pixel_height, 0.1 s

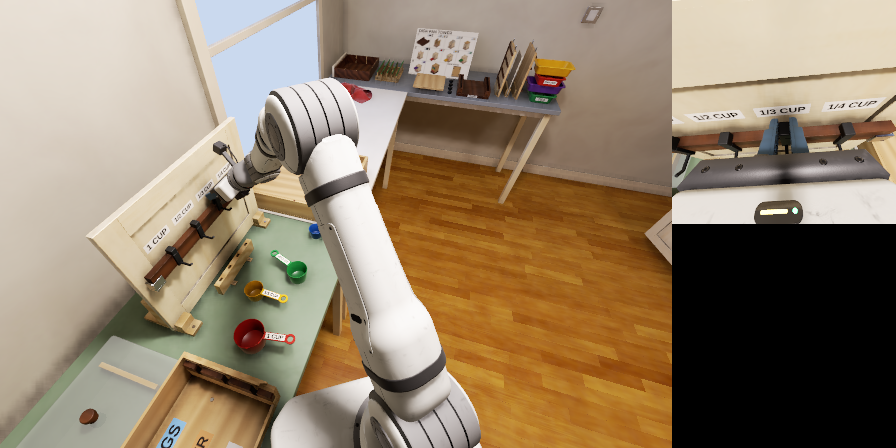R -346 545 643, -77 59 24, 31 1 95, 15. Base. Camera 838, 0 72 69, 100 0 0

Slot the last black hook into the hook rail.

R213194287500500500485 B500500500
